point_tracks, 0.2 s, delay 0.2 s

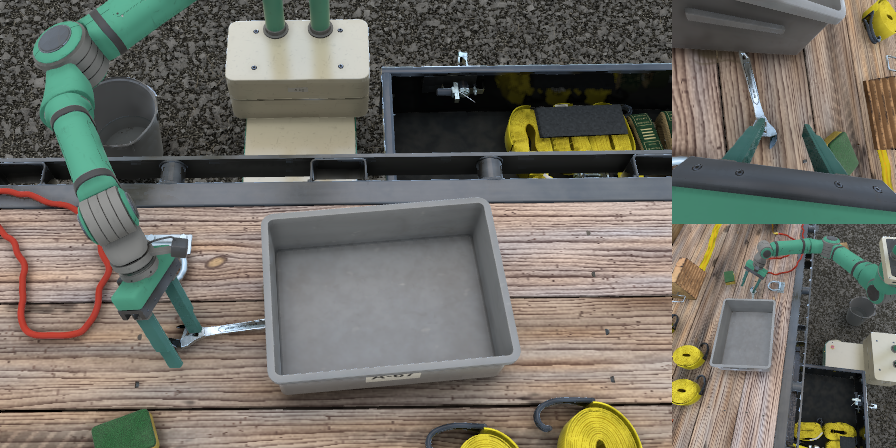R -260 203 1262, 30 79 54, -26 61 -75, 70. Camera 1675, -1 -47 -88
0: (152.0, 290.2, 1.197)
1: (193.3, 323.3, 1.296)
2: (171.4, 361.9, 1.229)

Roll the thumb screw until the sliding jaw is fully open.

0: (155.2, 290.9, 1.199)
1: (196.3, 324.3, 1.297)
2: (174.4, 362.7, 1.229)
